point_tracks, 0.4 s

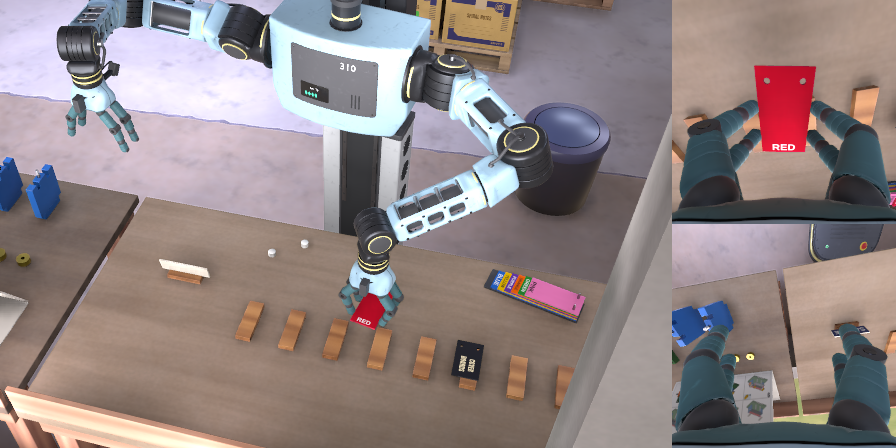R -491 -191 1703, 0 70 72, 92 28 -27, 112, tips 19 -66 131, 19 66 131, -19 66 131, -19 -66 131. L 70 169 1628, 0 70 71, 90 31 -30, 51, tips 19 34 131, 19 -33 131, -19 -33 131, -19 34 131. Base. Camera 1352, 0 -70 -72
0: (89.2, 85.6, 1.617)
1: (75.5, 124.6, 1.721)
2: (128.2, 140.2, 1.686)
3: (0.019, -0.066, 0.131)
4: (0.019, 0.066, 0.131)
5: (-0.019, 0.066, 0.131)
6: (-0.019, -0.066, 0.131)
10: (372.0, 267.6, 1.542)
11: (386.1, 313.2, 1.617)
12: (353.7, 301.3, 1.638)
13: (0.019, 0.034, 0.131)
14: (0.019, -0.033, 0.131)
15: (-0.019, -0.033, 0.131)
16: (-0.019, 0.034, 0.131)
base: (0.000, 0.000, 0.000)

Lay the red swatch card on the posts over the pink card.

0: (89.4, 85.5, 1.617)
1: (75.5, 124.5, 1.721)
2: (128.2, 140.2, 1.686)
10: (416.1, 260.3, 1.555)
11: (422.1, 307.8, 1.627)
12: (401.6, 292.0, 1.655)
13: (0.019, 0.033, 0.131)
14: (0.019, -0.030, 0.131)
15: (-0.019, -0.030, 0.131)
16: (-0.019, 0.031, 0.130)
